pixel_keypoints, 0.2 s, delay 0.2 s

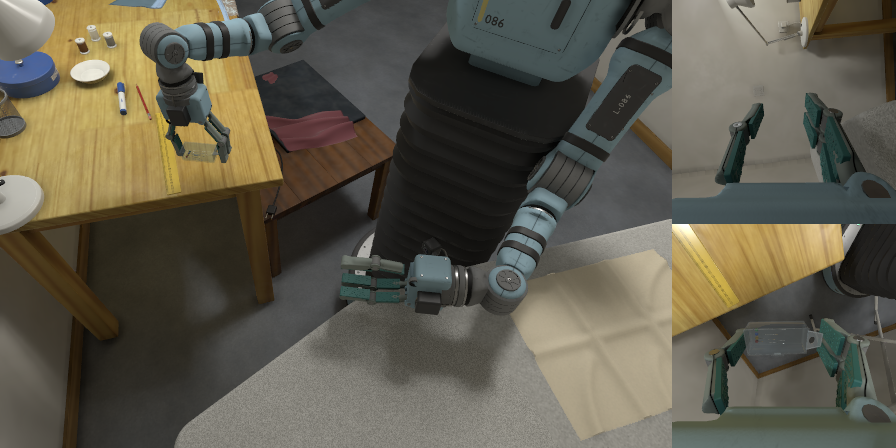R -281 -155 891, 3 62 78, 99 7 -9, 86. L 26 81 669, -99 -9 8, 0 66 75, 52. Camera 806, 6 -59 -80

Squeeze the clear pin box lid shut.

R353305568346376554391367574 L591587500515594500516555500
